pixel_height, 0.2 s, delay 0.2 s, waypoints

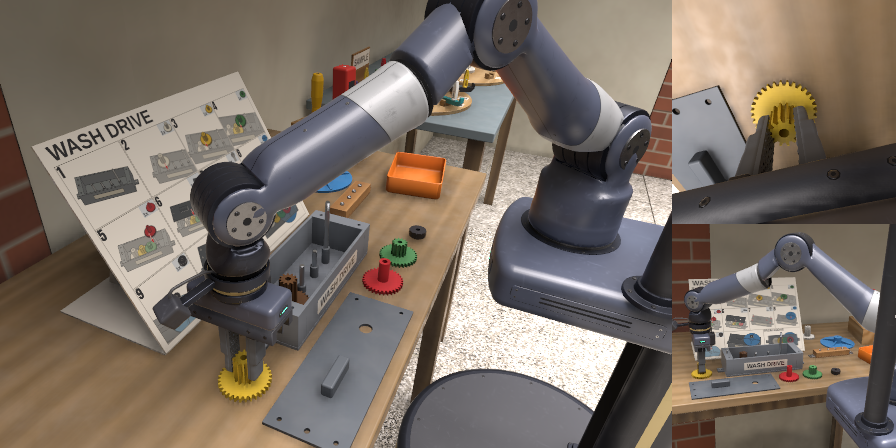R -93 462 432, 0 100 0, -92 0 40, 22. Base. Camera 493, 2 51 86, 100 -4 0

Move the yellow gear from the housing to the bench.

R244363030501500499522 B500500500
